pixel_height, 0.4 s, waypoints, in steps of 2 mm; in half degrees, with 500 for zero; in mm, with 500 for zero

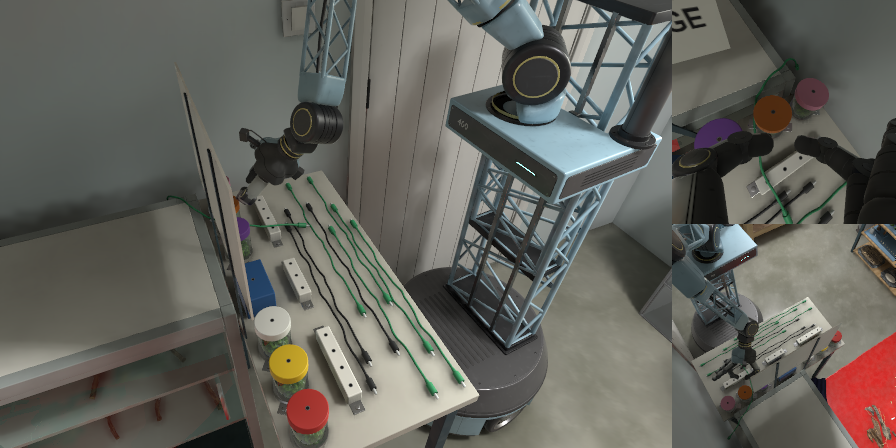R -208 686 895, -63 75 21, 18 -11 98, 24, tips 0 -24 157, 30 125 157, 0 22 160, -30 119 162. Camera 1678, 1 67 74, 100 -1 0

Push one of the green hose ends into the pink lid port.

R282202472496463451501t500500500i500500500m500500500r500502497
